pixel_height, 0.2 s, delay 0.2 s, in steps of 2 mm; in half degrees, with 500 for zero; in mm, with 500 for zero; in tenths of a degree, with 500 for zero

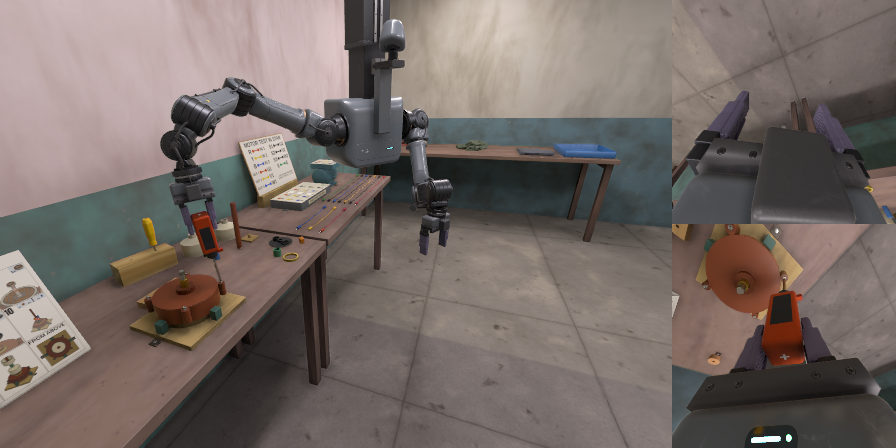R -356 305 747, 12 99 -10, 87 -6 49, 47. L 335 507 999, 1 100 0, -81 1 -58, 94. Base. Camera 1374, -1 38 93, 100 3 0

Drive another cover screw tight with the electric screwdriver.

R205222537496491503489 L431247434499500501500 B500500500
